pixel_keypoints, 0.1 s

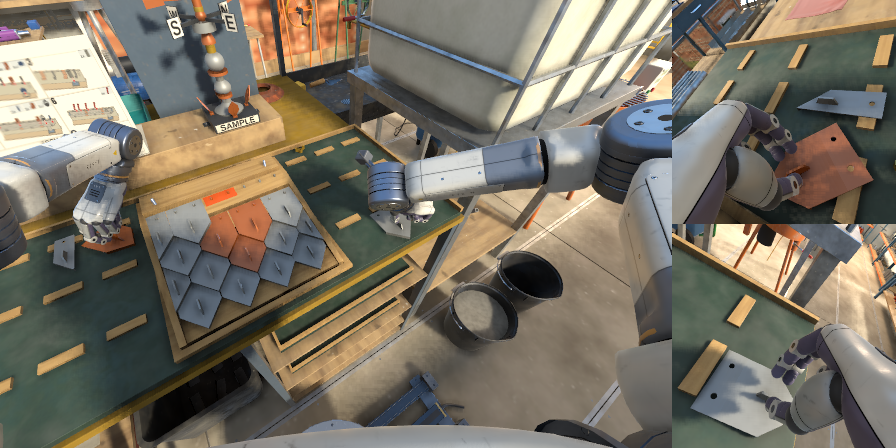R 166 -19 675, -4 51 86, 87 -41 28, 20, tips 15 29 124, 23 64 126, 7 64 125, -10 40 66, -22 39 60. L -539 16 643, -20 64 74, 25 -70 67, 20, tips 15 -29 124, 24 -64 125, 6 -64 125, -10 -40 66, -21 -39 60. Base. Camera 559, 0 -65 -76

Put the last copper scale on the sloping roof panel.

R579442500560491502570484499t500501500i500500500m500500500r500500499l501501499 L252459512284501514268522507t500500500m500500500r500500500l500500500 B500500500
